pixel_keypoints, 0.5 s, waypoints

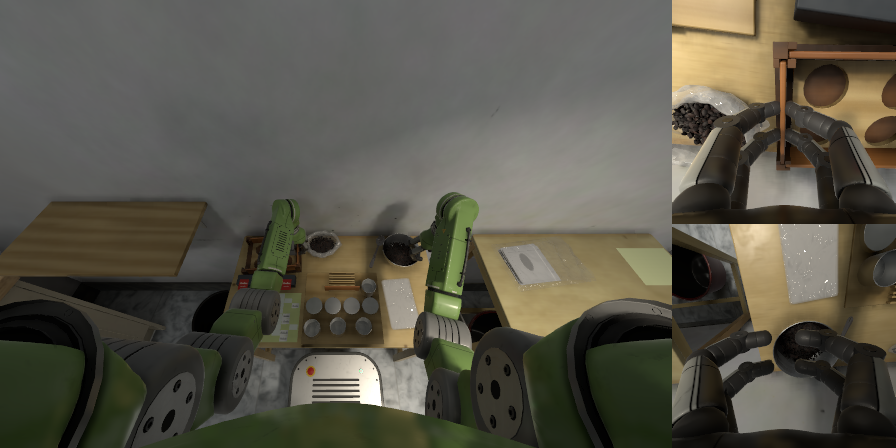R 305 110 773, 0 58 82, -100 -7 4, 22, tips 18 -19 131, 18 19 131, -18 19 131, -18 -19 131. L -159 103 916, 0 56 83, -100 7 -5, 0, tips 19 6 145, 18 -10 145, -18 -9 146, -18 7 146. Base. Head 0 55. Camera 856, 0 -57 -82

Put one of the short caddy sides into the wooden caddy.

R600519500594547500579545501i500500500m500500500r500500500 L457513504457537502465537503t500508500i500493500m500492500r500509500 B500499500
